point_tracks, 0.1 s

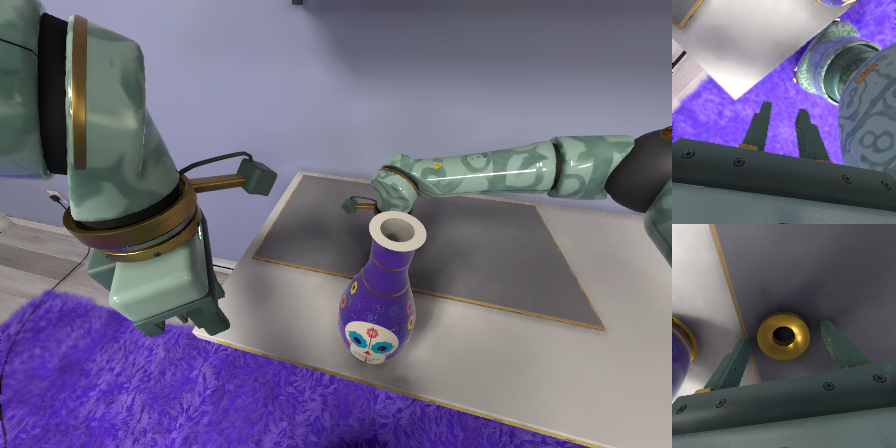R 106 79 539, 0 72 69, 13 -68 72, 84. L -134 91 258, 0 72 69, 44 62 -65, 30. Base. Camera 463, 0 -72 -70
0: (389.6, 219.0, 0.456)
1: (381.6, 276.7, 0.502)
2: (381.1, 240.8, 0.576)
10: (155.5, 228.8, 0.175)
11: (215.8, 326.8, 0.241)
12: (211.0, 287.8, 0.274)
base: (0.000, 0.000, 0.000)

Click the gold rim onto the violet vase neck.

0: (389.7, 218.8, 0.456)
1: (381.5, 268.7, 0.516)
2: (381.2, 246.7, 0.562)
10: (155.4, 229.0, 0.175)
11: (215.7, 327.0, 0.241)
12: (210.9, 287.9, 0.274)
base: (0.000, 0.000, 0.001)
